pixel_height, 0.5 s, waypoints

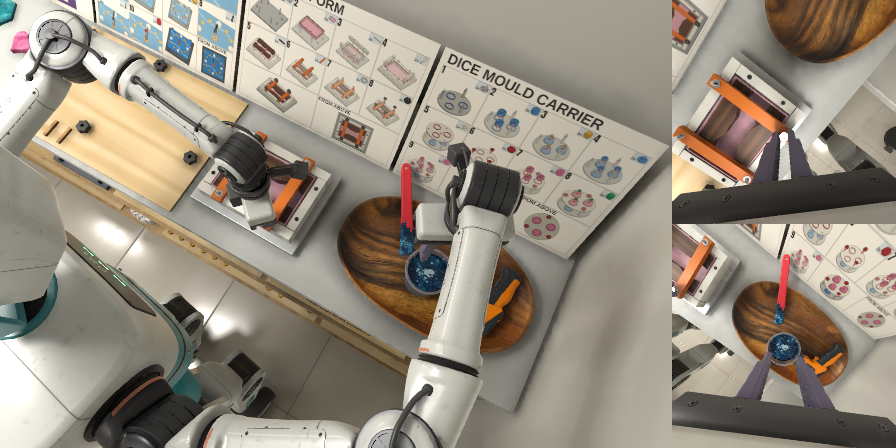R 178 750 211, 0 100 0, 100 0 -2, 45. L -141 876 321, 0 100 0, 27 0 -96, 14. Base. Camera 962, 0 94 33, 100 0 0

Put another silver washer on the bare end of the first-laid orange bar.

R440251212 L266217080500500500497 B500500500
